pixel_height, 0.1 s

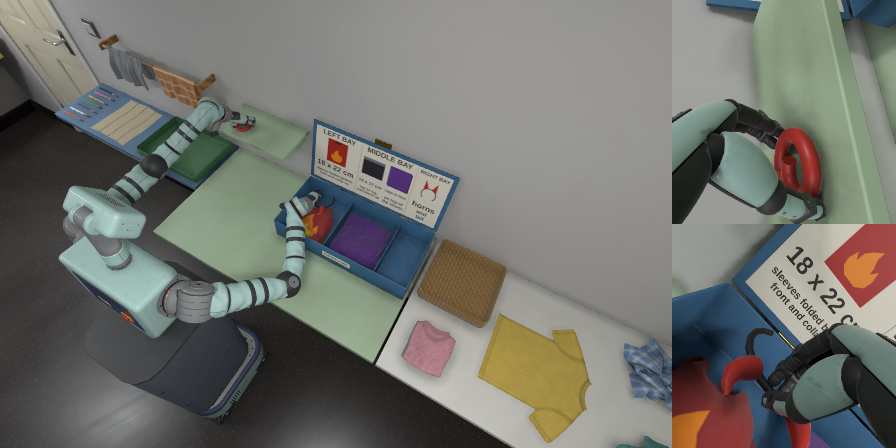R -82 1243 931, 13 97 22, 49 -26 83, 4, tips 13 32 104, 17 49 105, 4 48 105. L -386 1052 1205, -9 85 51, -98 0 -17, 63, tips 13 -4 106, 17 -80 106, 3 -80 105. Base. Camera 1385, 0 83 56, 100 -1 0

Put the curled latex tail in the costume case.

R314204142500500500496t499506498i500498499m500496498 L242124336500500501485t500493500i501509501m500503500
